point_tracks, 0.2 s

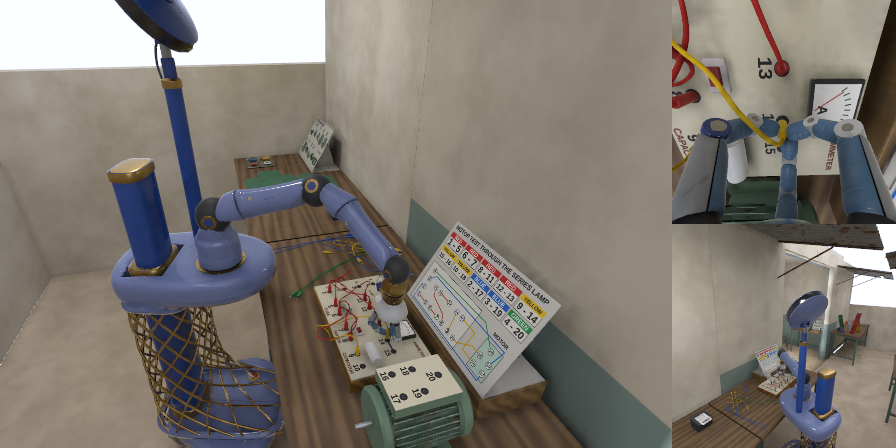R 157 331 1138, 0 83 55, 97 13 -19, 7, tips 0 -14 133, 9 6 131, -3 9 130. Base. Camera 909, 1 -88 -48
0: (390.8, 304.9, 1.072)
1: (382.8, 332.7, 1.141)
2: (391.9, 334.4, 1.136)
3: (0.000, -0.014, 0.133)
4: (0.009, 0.006, 0.131)
5: (-0.003, 0.009, 0.130)
base: (0.000, 0.000, 0.000)

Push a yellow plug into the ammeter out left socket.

0: (390.6, 304.3, 1.077)
1: (384.1, 334.7, 1.138)
2: (390.8, 335.9, 1.134)
3: (0.000, -0.004, 0.126)
4: (0.001, 0.001, 0.125)
5: (-0.001, 0.001, 0.126)
